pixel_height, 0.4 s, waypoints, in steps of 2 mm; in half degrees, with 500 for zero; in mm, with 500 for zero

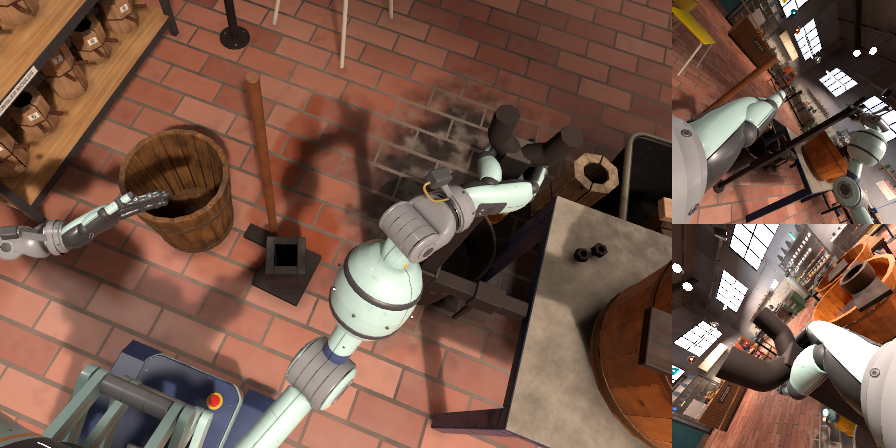R 300 562 372, 36 8 93, 93 3 -36, 21, tips 9 26 123, 17 65 124, 4 59 122, -13 64 122. L -307 836 312, 89 0 -45, -45 -3 -89, 28, tips 55 -104 75, 26 -140 101, 5 -154 102, -18 -145 97. Camera 1719, 6 92 39, 100 -7 0

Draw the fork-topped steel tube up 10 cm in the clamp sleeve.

R512147574497501500531t508484502i503519502m500524502r501515499 L136240442500500500501t500500500i501498497m500500500r500500500
